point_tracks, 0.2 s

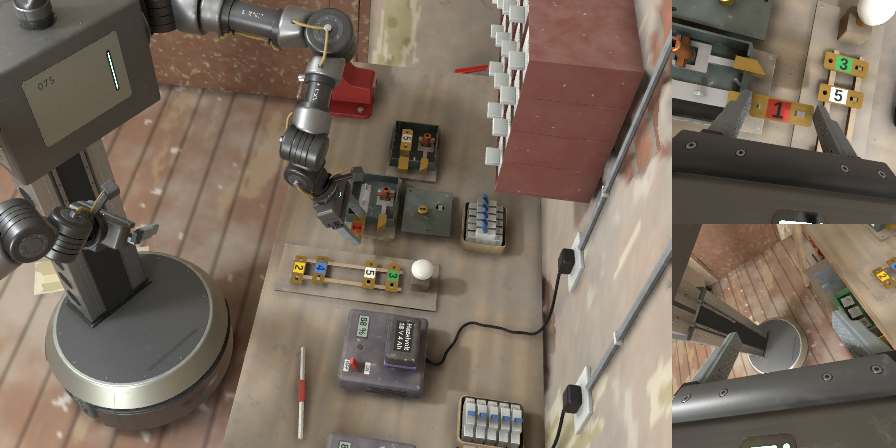R -404 -12 1473, 23 -15 96, 91 38 -16, 110. L 48 5 1741, 55 59 60, -15 77 -62, 75. Base. Camera 1431, 1 -62 -78
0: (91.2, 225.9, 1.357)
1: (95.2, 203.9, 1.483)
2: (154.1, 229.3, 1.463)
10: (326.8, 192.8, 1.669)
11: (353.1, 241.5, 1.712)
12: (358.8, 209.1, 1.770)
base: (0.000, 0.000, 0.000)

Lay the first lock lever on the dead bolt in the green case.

0: (91.0, 225.9, 1.357)
1: (95.0, 203.9, 1.483)
2: (153.9, 229.3, 1.463)
10: (330.8, 174.3, 1.704)
11: (356.9, 220.7, 1.750)
12: (361.7, 192.8, 1.802)
